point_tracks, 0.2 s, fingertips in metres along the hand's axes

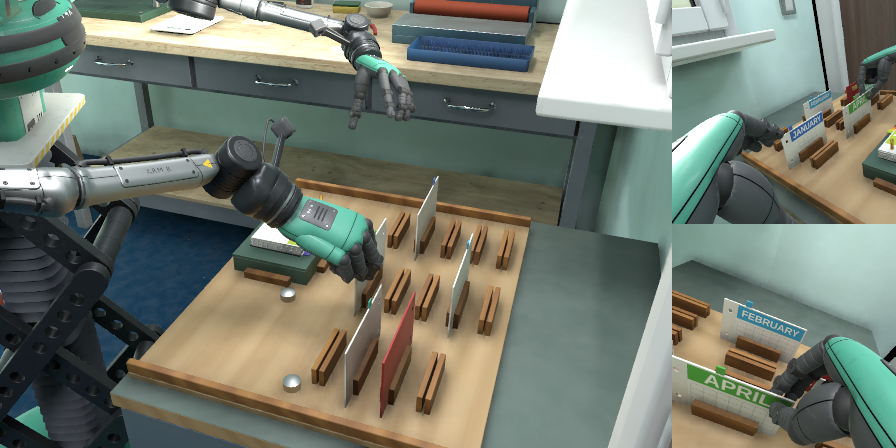R 30 58 863, 28 66 69, 90 6 -43, 0, tips 15 41 123, 23 52 125, 6 52 124, -10 40 63, -21 39 57. L 66 -193 1177, -10 99 -12, -58 4 81, 96, tips 15 12 123, 21 -106 124, 4 -106 125, -13 -107 122, -28 -104 102. Base. Camera 580, 0 -86 -52
0: (331.4, 205.1, 0.780)
1: (350.4, 266.0, 0.867)
2: (364.2, 267.3, 0.859)
3 thumb: (0.015, 0.041, 0.123)
4 index: (0.023, 0.052, 0.125)
5 middle: (0.006, 0.052, 0.124)
6 ring: (-0.010, 0.040, 0.063)
7 little: (-0.021, 0.039, 0.057)
10: (377.9, 53.8, 1.192)
11: (352.3, 122.2, 1.224)
12: (392.5, 111.2, 1.130)
13 thumb: (0.015, 0.012, 0.123)
14 index: (0.021, -0.106, 0.124)
15 middle: (0.004, -0.106, 0.125)
16 ring: (-0.013, -0.107, 0.122)
17 little: (-0.028, -0.104, 0.102)
base: (0.000, 0.000, 0.000)

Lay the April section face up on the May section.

0: (331.1, 204.3, 0.780)
1: (350.0, 265.3, 0.867)
2: (364.1, 266.7, 0.858)
3 thumb: (0.017, 0.059, 0.115)
4 index: (0.021, 0.043, 0.121)
5 middle: (0.005, 0.043, 0.120)
6 ring: (-0.010, 0.040, 0.060)
7 little: (-0.020, 0.039, 0.055)
10: (377.8, 53.8, 1.192)
11: (352.2, 122.2, 1.224)
12: (392.5, 111.1, 1.130)
